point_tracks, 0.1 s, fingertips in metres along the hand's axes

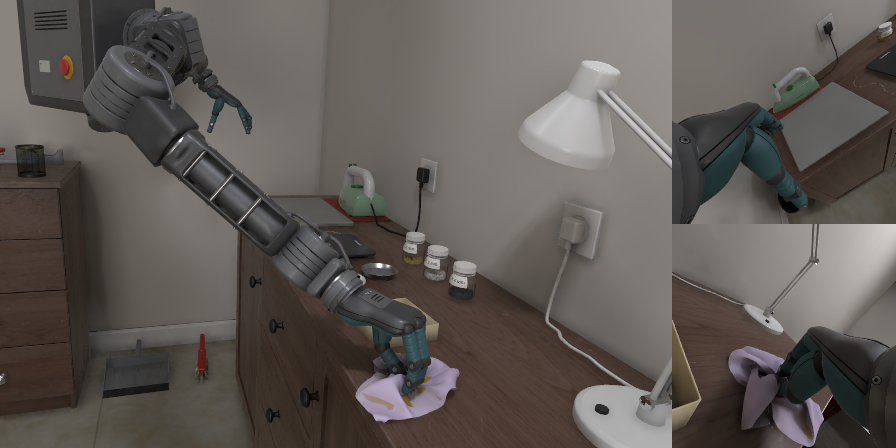R 106 209 672, 30 95 4, 80 -22 -56, 0, tips 14 34 123, 21 46 124, 3 44 124, -12 47 122. L -335 -296 1556, -5 97 25, -96 2 -27, 96, tips 15 12 123, 21 -106 124, 4 -106 125, -13 -107 122. Base. Camera 1189, 7 -96 -26
0: (387.6, 293.1, 0.668)
1: (406.9, 377.4, 0.678)
2: (420.0, 376.6, 0.667)
3 thumb: (0.014, 0.034, 0.123)
4 index: (0.021, 0.046, 0.124)
5 middle: (0.003, 0.044, 0.124)
6 ring: (-0.012, 0.047, 0.122)
10: (228.1, 89.2, 1.525)
11: (209.1, 128.1, 1.540)
12: (246.8, 129.4, 1.571)
13 thumb: (0.015, 0.012, 0.123)
14 index: (0.021, -0.106, 0.124)
15 middle: (0.004, -0.106, 0.125)
16 ring: (-0.013, -0.107, 0.122)
base: (0.000, 0.000, 0.000)

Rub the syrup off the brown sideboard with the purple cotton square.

0: (385.8, 294.4, 0.665)
1: (405.1, 378.9, 0.676)
2: (418.2, 378.2, 0.665)
3 thumb: (0.018, 0.058, 0.113)
4 index: (0.019, 0.031, 0.117)
5 middle: (0.005, 0.039, 0.121)
10: (228.1, 89.2, 1.525)
11: (209.1, 128.1, 1.540)
12: (246.8, 129.3, 1.572)
